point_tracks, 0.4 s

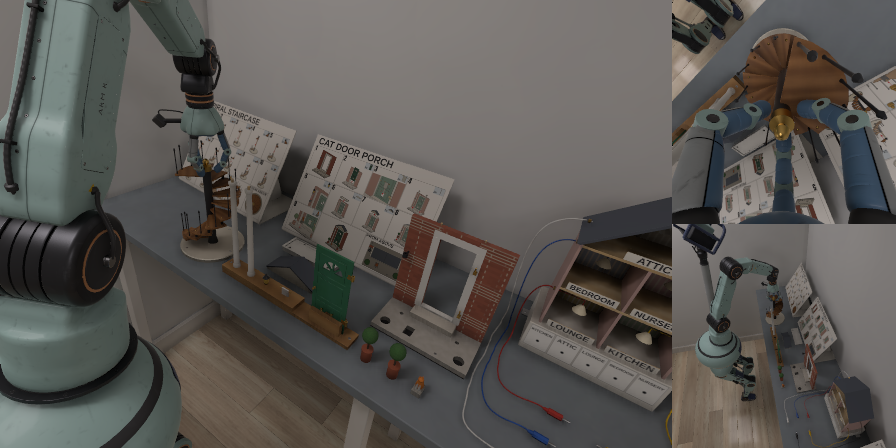R -318 -140 911, -9 85 53, 22 -50 84, 32, tips 0 -24 147, 21 12 147, -21 12 147. Base. Camera 1418, 10 -85 -52
0: (200.7, 117.4, 0.847)
1: (199.9, 170.1, 0.889)
2: (210.7, 162.3, 0.932)
3: (0.000, -0.024, 0.147)
4: (0.021, 0.012, 0.147)
5: (-0.021, 0.012, 0.147)
base: (0.000, 0.000, 0.000)

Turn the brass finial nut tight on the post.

0: (200.8, 117.4, 0.847)
1: (203.4, 169.3, 0.894)
2: (207.5, 162.8, 0.927)
3: (0.000, -0.022, 0.147)
4: (0.013, 0.008, 0.147)
5: (-0.013, 0.008, 0.147)
